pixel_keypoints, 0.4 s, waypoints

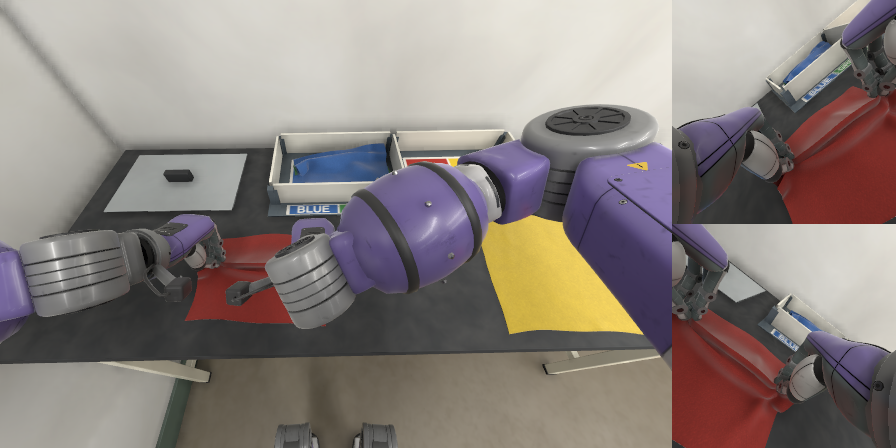R -47 67 467, 0 53 85, -7 -85 52, 0, tips 15 43 123, 21 50 126, 5 49 124, -12 47 122. L -219 62 470, 1 53 85, -13 84 -53, 0, tips 16 -39 123, 22 -49 125, 7 -47 124, -13 -47 121. Base. Head 0 54. Camera 471, 0 -58 -81

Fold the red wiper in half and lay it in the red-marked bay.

R466491476474556475473541477t505532483i497476488m500491496r500500500 L343486476375553475380538477t503466482i496523488m498509495 B500500500
